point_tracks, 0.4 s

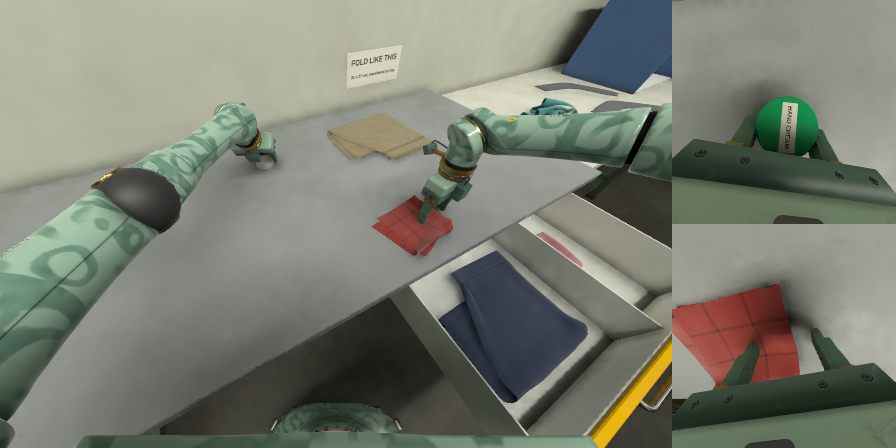R 248 -31 576, -4 65 76, 81 -43 41, 72. L -229 -211 716, -1 9 100, 100 -1 1, 55. Base. Head 0 50. Camera 1278, 0 -64 -77
0: (451.6, 172.8, 0.485)
1: (419.7, 218.6, 0.557)
2: (442.4, 203.9, 0.595)
10: (249.2, 139.5, 0.597)
11: (275.1, 156.8, 0.717)
12: (251.5, 157.1, 0.716)
base: (0.000, 0.000, 0.000)
head: (0.000, 0.878)

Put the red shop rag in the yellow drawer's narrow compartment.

0: (449.3, 174.4, 0.484)
1: (420.8, 218.4, 0.561)
2: (438.4, 207.0, 0.589)
10: (249.2, 139.5, 0.597)
11: (274.2, 156.8, 0.717)
12: (252.5, 157.0, 0.716)
